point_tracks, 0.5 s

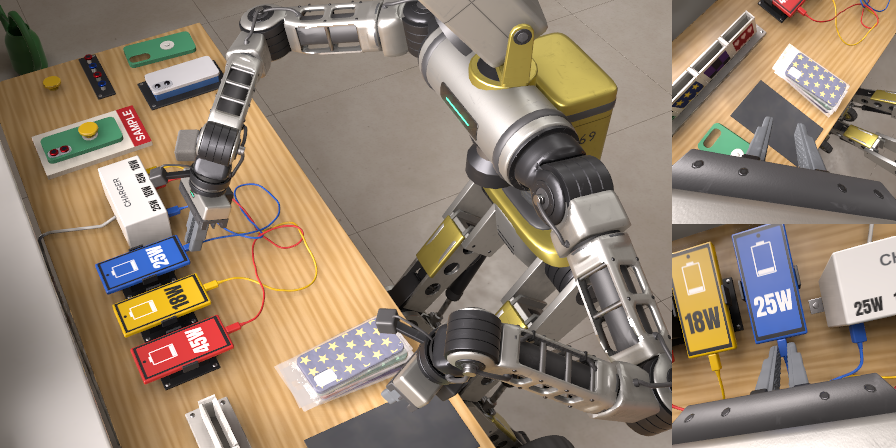R -248 29 1580, -28 76 59, -44 -65 62, 11. L 87 217 1223, -34 40 85, 61 -59 53, 32. Base. Camera 1965, -3 -69 -73
0: (206.5, 185.6, 1.509)
1: (195.9, 245.3, 1.570)
2: (189.7, 233.6, 1.589)
10: (438.3, 359.1, 1.121)
11: (409.9, 370.3, 1.237)
12: (387.9, 396.4, 1.210)
base: (0.000, 0.000, 0.000)

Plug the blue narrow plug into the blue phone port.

0: (207.8, 181.9, 1.506)
1: (199.3, 246.0, 1.560)
2: (189.0, 226.4, 1.593)
10: (438.5, 359.0, 1.121)
11: (410.2, 370.2, 1.237)
12: (388.2, 396.3, 1.210)
